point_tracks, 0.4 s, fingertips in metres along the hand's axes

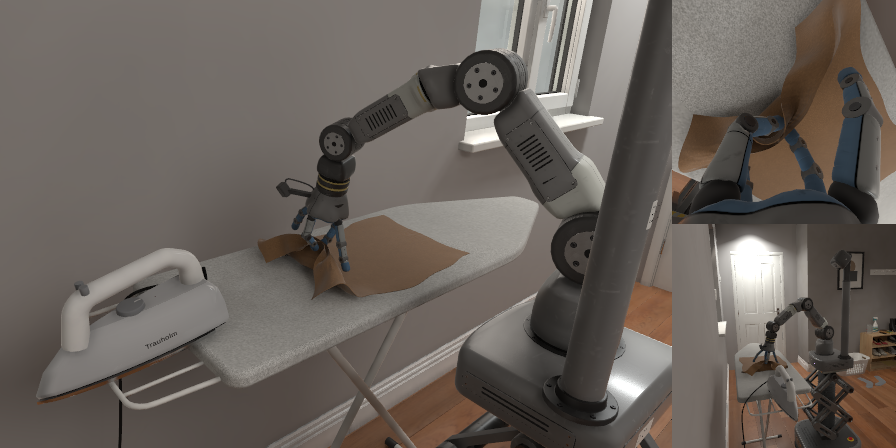R -34 41 1057, -20 83 52, 73 -22 64, 1, tips 0 -8 121, 75 0 122, 0 6 120, -81 0 120. Camera 1361, 4 -93 -36
0: (329.7, 191.5, 0.995)
1: (313.9, 245.3, 1.050)
2: (321.7, 242.7, 1.063)
3 thumb: (0.000, -0.008, 0.121)
4 index: (0.075, 0.000, 0.122)
5 middle: (0.000, 0.006, 0.120)
6 ring: (-0.081, 0.000, 0.120)

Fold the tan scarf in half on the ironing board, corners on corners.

0: (360.3, 180.8, 1.046)
1: (343.9, 232.7, 1.102)
2: (351.0, 230.4, 1.115)
3 thumb: (0.000, 0.000, 0.116)
4 index: (0.076, 0.000, 0.122)
5 middle: (0.000, -0.007, 0.112)
6 ring: (-0.084, 0.000, 0.118)
